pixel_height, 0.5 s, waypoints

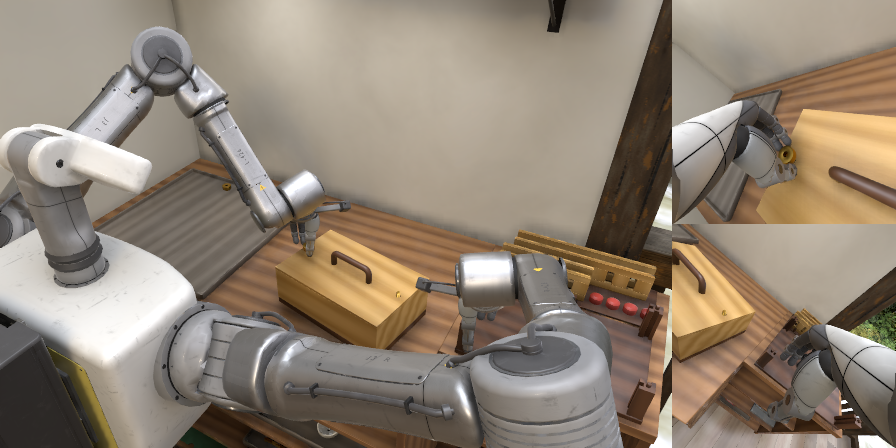R 230 690 667, 0 100 0, 41 0 91, 70, tips 12 8 134, 25 94 136, 6 94 135, -11 94 131. L -75 736 981, 1 100 -1, 17 -1 -99, 30, tips 15 -28 134, 25 -73 135, 6 -73 135, -11 -74 131. Base. Camera 866, -1 57 82, 100 2 0

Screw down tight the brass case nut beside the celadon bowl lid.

R470326176500500500501t500499500m500500500r500500500 L307244130500464502501t500500500m500501500r500499500 B500500500
